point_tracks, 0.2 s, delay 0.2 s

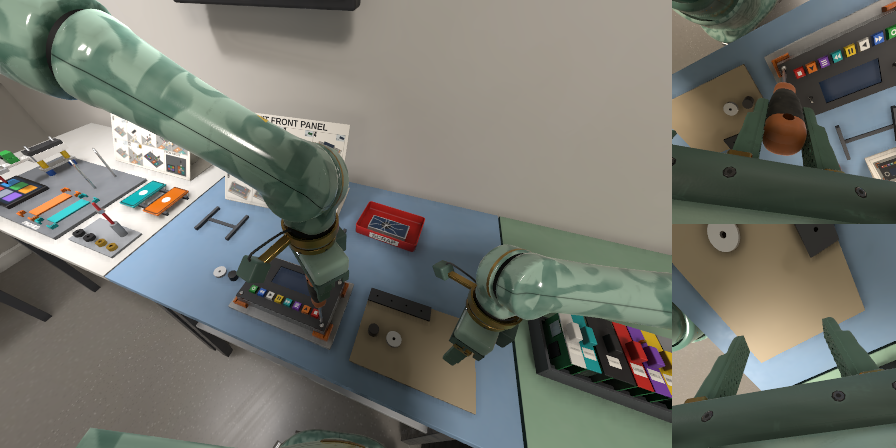R 232 217 452, 1 70 71, 64 -55 53, 73. L -31 100 399, 0 69 72, -52 -62 60, 31. Base. Camera 573, 0 -69 -72
0: (486.4, 310.0, 0.367)
1: (448.5, 359.4, 0.427)
2: (466.8, 319.4, 0.477)
10: (311.0, 235.6, 0.313)
11: (309.6, 271.7, 0.414)
12: (324.0, 295.2, 0.384)
base: (0.000, 0.000, 0.000)

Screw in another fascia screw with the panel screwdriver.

10: (310.3, 235.6, 0.312)
11: (310.1, 282.4, 0.399)
12: (322.0, 283.3, 0.398)
base: (0.000, 0.000, -0.001)
